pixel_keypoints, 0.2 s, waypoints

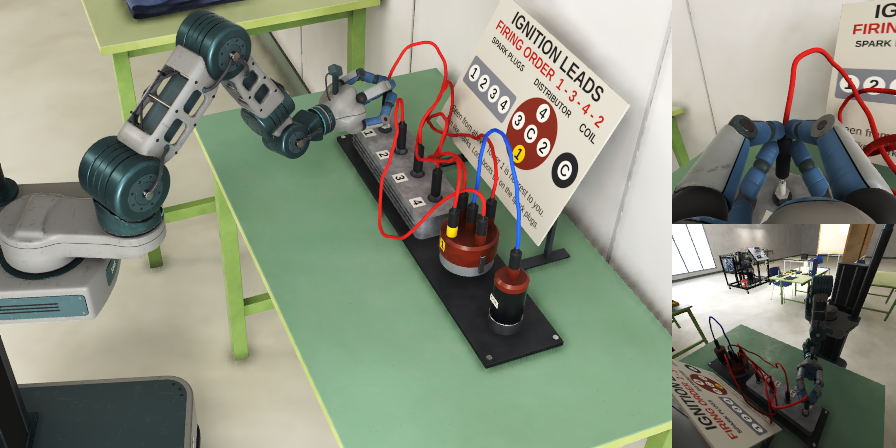R 99 -278 1901, 75 -43 50, 47 88 5, 14, tips 0 -11 157, 13 0 158, 0 22 156, -21 0 156. Base. Camera 1204, 0 -76 -65

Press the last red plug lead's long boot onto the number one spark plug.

R504336504544297504549310504t500524485i464500473m500468479r531500480 B500500500
